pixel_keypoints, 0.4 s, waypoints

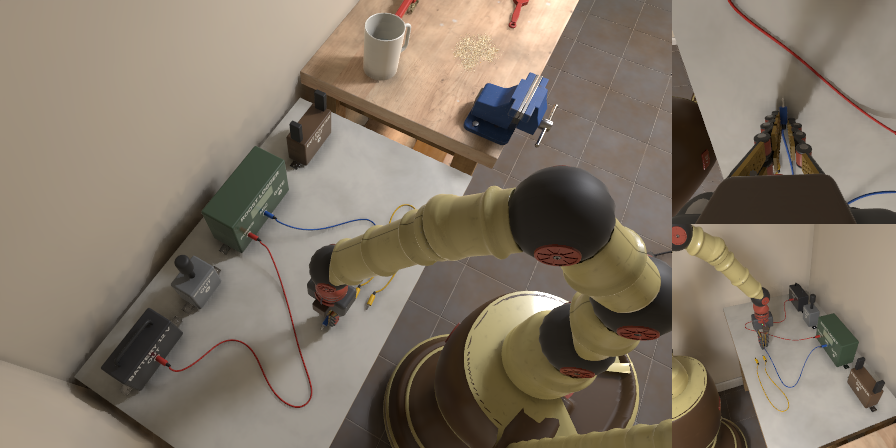R -11 206 1088, -1 46 89, -83 -50 25, 10. Base. Camera 1087, 1 -46 -89

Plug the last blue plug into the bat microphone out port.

R494596445483624451477613448 B500500500
